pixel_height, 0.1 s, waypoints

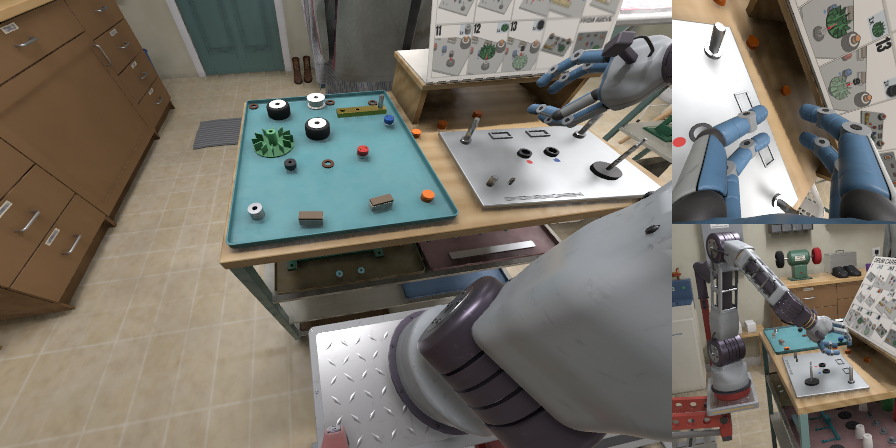R 422 220 465, -30 65 70, 26 -64 72, 34, tips 18 -25 147, 18 25 146, -18 26 147, -18 -26 147. Base. Camera 317, 0 81 58, 100 0 0

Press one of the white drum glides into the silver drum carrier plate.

R543095098500514514501t500500500i500500500m500500500r500499500 B500500500
